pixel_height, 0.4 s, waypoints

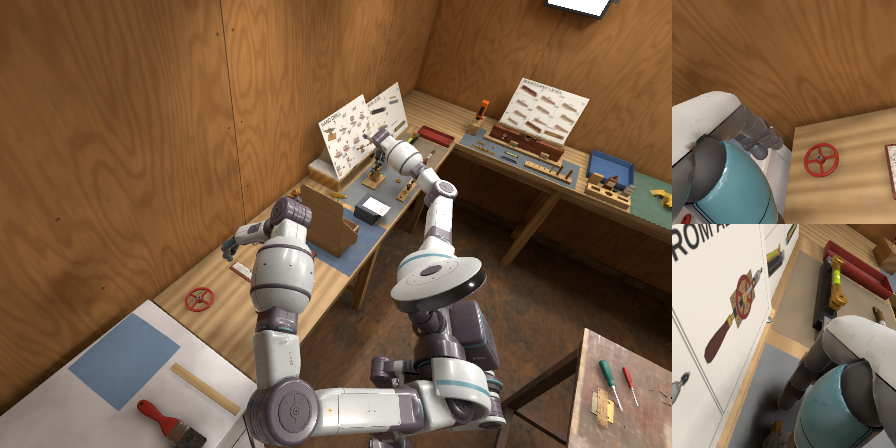R 383 1167 1649, -5 100 0, 63 3 78, 14, tips 22 34 154, 23 81 155, 9 55 93. L -160 860 668, 0 100 0, 99 0 -11, 119, tips 22 14 152, 30 -130 154, 6 -130 154. Base. Camera 1191, 8 72 69, 99 -11 0

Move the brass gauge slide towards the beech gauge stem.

R382161022501504499499t500501500i500500500m500499500 L253255331 B500500500
